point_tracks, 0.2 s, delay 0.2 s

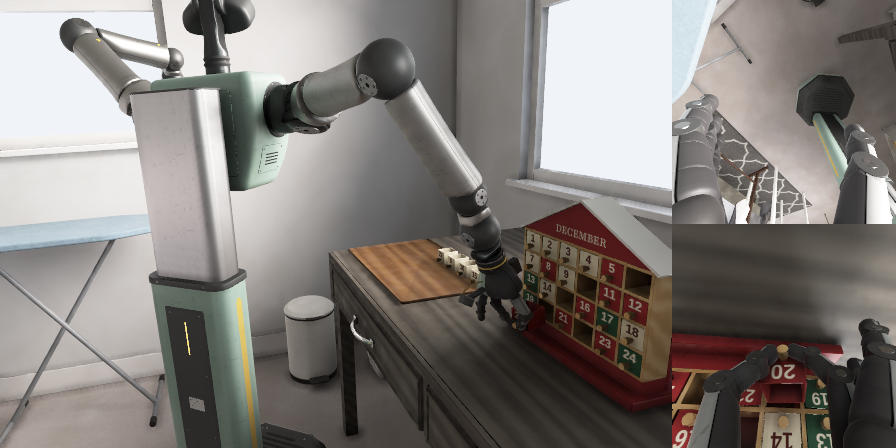R 380 209 982, 42 84 33, -40 -15 90, 7, tips 0 -14 144, 23 82 144, 0 10 146, -23 78 145. L -552 -272 1651, 5 97 24, 91 5 -41, 126, tips 0 76 145, 23 -74 147, 0 -74 147, -23 -74 147. Base. Camera 1303, -5 -97 -24
0: (496.5, 276.0, 0.942)
1: (518.6, 323.6, 0.970)
2: (509.2, 319.2, 0.994)
3: (0.000, -0.014, 0.144)
4: (0.023, 0.082, 0.144)
5: (0.000, 0.010, 0.146)
6: (-0.023, 0.078, 0.145)
10: (176.1, 112.5, 1.622)
11: (196.9, 146.6, 1.622)
12: (165.1, 147.3, 1.681)
13: (0.000, 0.076, 0.145)
14: (0.023, -0.074, 0.147)
15: (0.000, -0.074, 0.147)
16: (-0.023, -0.074, 0.147)
base: (0.000, 0.000, 0.000)

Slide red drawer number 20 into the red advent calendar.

0: (504.0, 276.1, 0.942)
1: (525.0, 322.5, 0.974)
2: (517.8, 319.3, 0.992)
3: (0.000, -0.005, 0.140)
5: (0.000, -0.004, 0.140)
6: (-0.023, 0.077, 0.145)
10: (176.2, 112.5, 1.623)
11: (196.9, 146.5, 1.622)
12: (165.2, 147.3, 1.681)
